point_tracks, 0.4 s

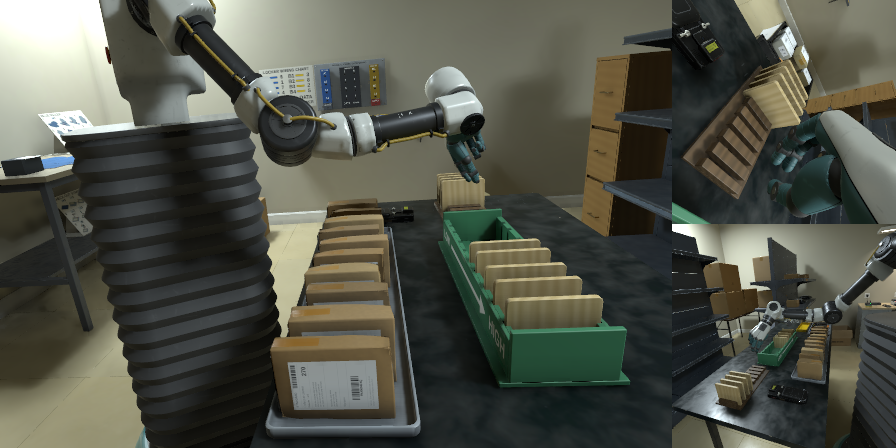R 298 -105 924, 50 83 25, 7 -32 94, 15, tips 15 32 124, 24 61 125, 7 62 125, -10 40 66, -22 39 59. Base. Camera 1093, -9 -95 -31
0: (447.7, 125.9, 0.895)
1: (473.5, 176.5, 0.908)
2: (469.8, 173.1, 0.941)
3: (0.015, 0.032, 0.124)
4: (0.024, 0.061, 0.125)
5: (0.007, 0.062, 0.125)
6: (-0.010, 0.040, 0.066)
7: (-0.022, 0.039, 0.059)
base: (0.000, 0.000, 0.000)

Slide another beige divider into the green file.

0: (443.0, 122.8, 0.994)
1: (466.1, 168.6, 1.007)
2: (463.0, 165.8, 1.040)
4: (0.024, 0.062, 0.125)
7: (-0.021, 0.040, 0.058)
